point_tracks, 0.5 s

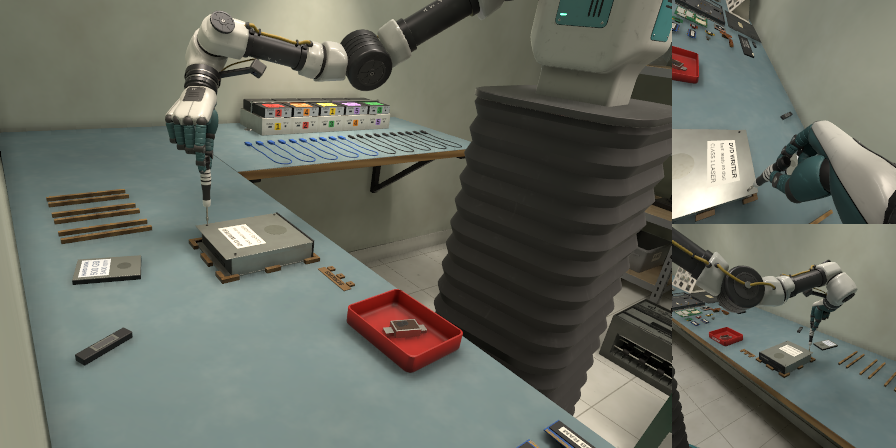R -240 -109 868, -2 96 27, -6 27 -96, 1, tips 19 37 124, 18 63 126, 6 43 64, -10 41 57, -22 41 52. Base. Camera 1226, 9 -91 -40
0: (198.2, 94.1, 0.835)
1: (204.2, 162.0, 0.878)
2: (200.4, 163.7, 0.857)
3: (0.019, 0.037, 0.124)
4: (0.018, 0.063, 0.126)
5: (0.006, 0.043, 0.064)
6: (-0.010, 0.041, 0.057)
7: (-0.022, 0.041, 0.052)
base: (0.000, 0.000, 0.000)

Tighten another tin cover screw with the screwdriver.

0: (198.9, 97.4, 0.837)
1: (205.1, 164.9, 0.880)
2: (201.5, 166.6, 0.861)
3: (0.023, 0.059, 0.115)
4: (0.020, 0.040, 0.117)
5: (0.007, 0.044, 0.063)
6: (-0.010, 0.043, 0.055)
7: (-0.021, 0.040, 0.052)
